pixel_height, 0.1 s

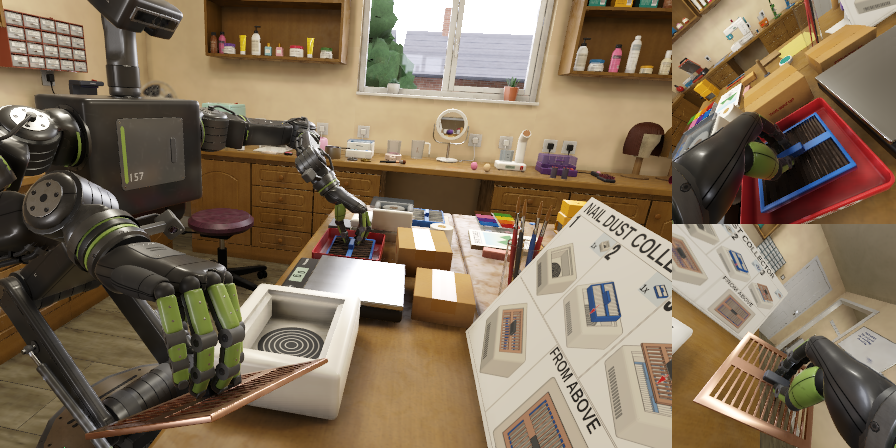R -91 243 319, 38 84 -39, 82 -50 -28, 9, tips 15 32 124, 21 55 126, 4 57 126, -12 49 122, -28 51 109. L 60 355 1015, 7 99 -13, -98 9 17, 8, tips 16 -38 124, 21 -61 126, 4 -61 125, -12 -55 122, -28 -57 110. Base. Camera 394, 2 30 96, 100 -6 0

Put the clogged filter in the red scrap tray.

R216371152500500500491t502514496i499490496m500497499l500500500 L350239039500500500504t500503500i500497500m500497500r500496500l500496500 B500500500
